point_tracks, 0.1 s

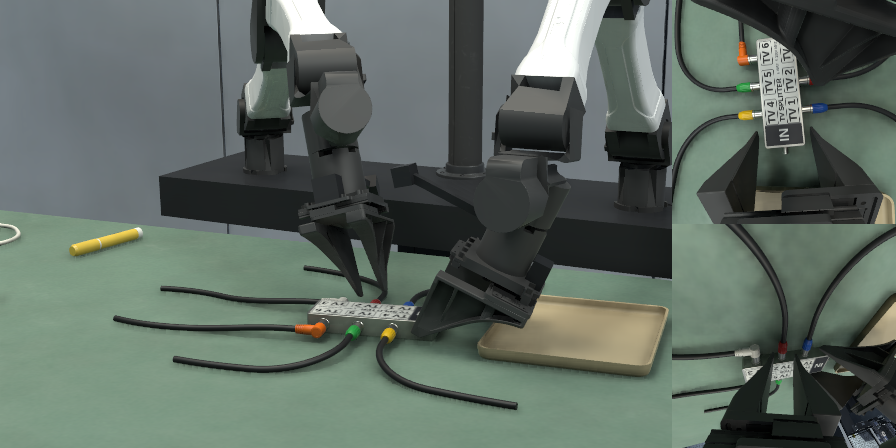R 39 67 1258, 17 97 -17, 92 -22 -33, 26. L 98 98 1196, -38 86 33, 29 -23 93, 68. Camera 407, -2 -97 -24
0: (350.9, 180.0, 1.279)
1: (350.8, 287.0, 1.266)
2: (389.0, 278.5, 1.251)
10: (474.1, 217.3, 1.157)
11: (435.1, 302.6, 1.237)
12: (417.6, 327.5, 1.155)

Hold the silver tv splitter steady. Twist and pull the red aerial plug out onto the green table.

0: (350.9, 180.4, 1.279)
1: (350.8, 287.5, 1.266)
2: (389.0, 279.0, 1.251)
10: (474.3, 218.1, 1.157)
11: (434.7, 304.1, 1.235)
12: (418.5, 327.2, 1.159)
